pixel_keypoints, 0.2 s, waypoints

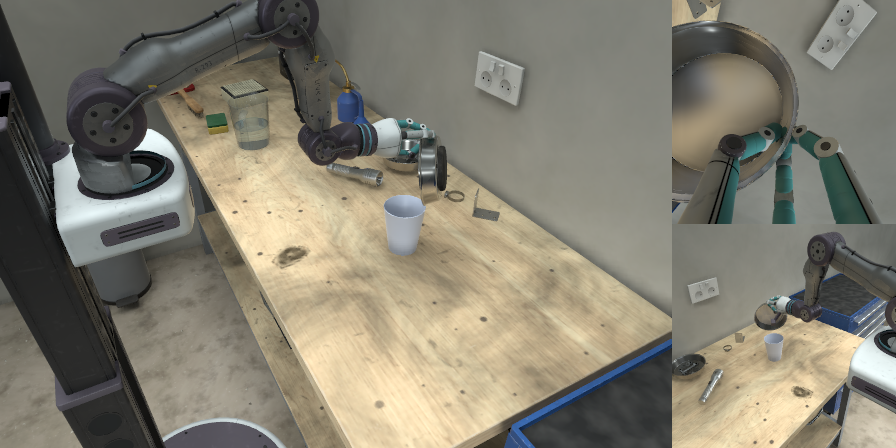R 180 -172 980, 92 -12 38, 10 -85 -51, 0, tips 0 -9 123, 2 1 121, -4 3 121. Camera 711, -3 -81 -58

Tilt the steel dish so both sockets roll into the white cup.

R535374501588385509592347492t500525482i474485472m526485474
